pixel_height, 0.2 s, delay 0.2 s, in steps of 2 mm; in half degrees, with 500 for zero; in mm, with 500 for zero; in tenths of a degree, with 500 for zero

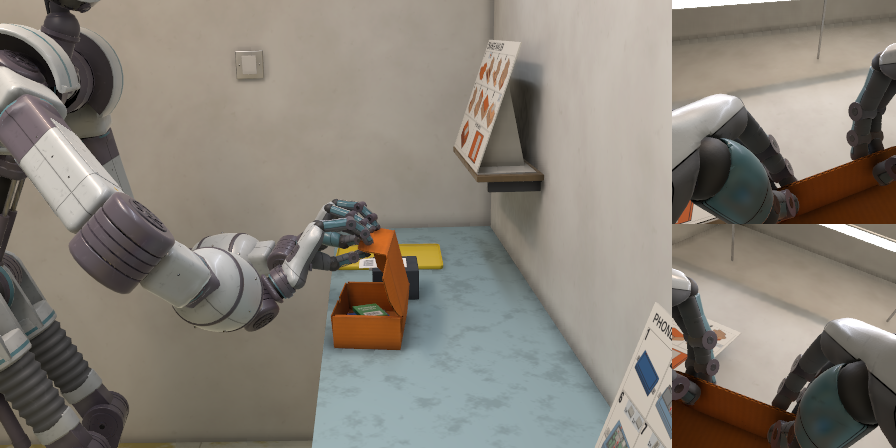R 39 424 1523, 97 10 24, 9 -100 3, 9, tips 21 43 153, 29 73 154, 4 71 153. L 57 424 1631, 85 10 -51, -9 100 5, 0, tips 22 -48 153, 30 -66 155, 6 -66 153. Base. Camera 1388, -1 24 97, 100 3 0

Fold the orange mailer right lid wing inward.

R361244482500500500528t500486500i501514500m501515501 L368230482500500500500t503477491i499516493m499504498 B500500500
